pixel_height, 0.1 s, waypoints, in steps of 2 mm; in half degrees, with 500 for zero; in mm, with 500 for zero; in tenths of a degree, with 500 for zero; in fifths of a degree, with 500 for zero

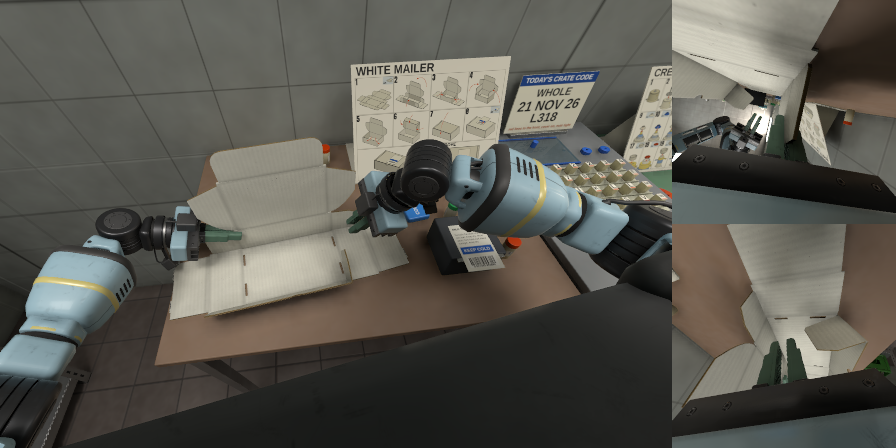R 38 462 360, -47 86 18, 21 31 -93, 9. L -223 504 368, 92 33 22, -24 1 97, 3. Base. Head -15 52. Camera 1367, 0 79 62, 100 0 0

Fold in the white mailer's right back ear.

R362209450508498508491 L235233431499500500497 B499500500 E502497
